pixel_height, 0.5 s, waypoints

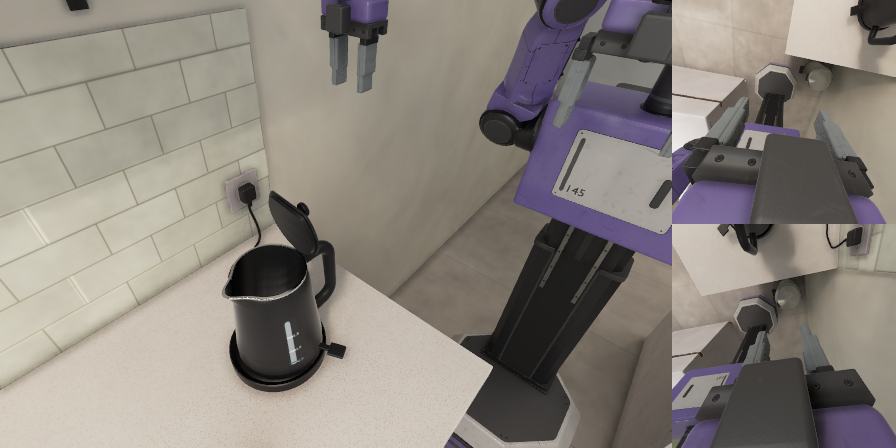R 26 207 634, -1 100 0, -74 -1 68, 45. L 304 175 380, 0 100 0, -74 0 68, 94. Camera 634, 0 63 77, 100 0 0

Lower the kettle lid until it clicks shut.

R323194298469511530493 L614126458
